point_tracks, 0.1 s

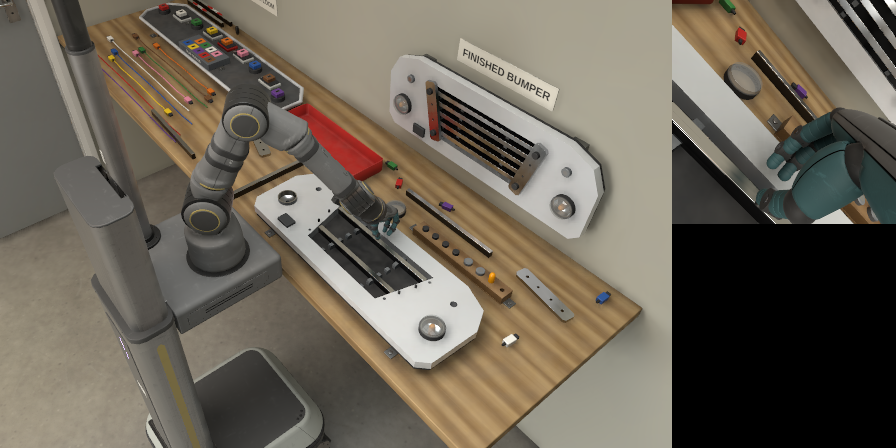R 118 21 1521, 0 71 70, 75 -46 47, 17, tips 12 22 104, 20 52 105, 4 52 105. Base. Camera 1162, 0 -71 -70
0: (384.8, 195.9, 1.437)
1: (376.7, 235.1, 1.512)
2: (387.5, 228.1, 1.530)
3: (0.012, 0.022, 0.104)
4: (0.020, 0.052, 0.105)
5: (0.004, 0.052, 0.105)
base: (0.000, 0.000, 0.000)

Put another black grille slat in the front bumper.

0: (405.9, 181.0, 1.439)
1: (396.0, 221.4, 1.514)
2: (408.2, 213.6, 1.534)
4: (0.020, 0.057, 0.105)
5: (0.005, 0.057, 0.105)
